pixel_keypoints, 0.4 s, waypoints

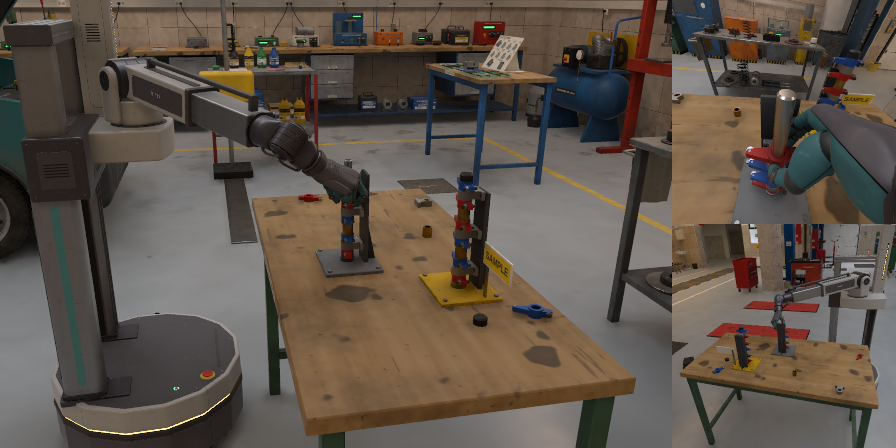R 27 -61 1519, 10 64 76, 98 6 -18, 34, tips 15 23 122, 24 72 123, 6 73 123, -8 29 71, -18 31 61. Base. Camera 637, 0 -94 -34

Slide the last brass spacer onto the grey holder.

R503391479495444481521446480t500499500i500499500m500500500r500502507l500501507
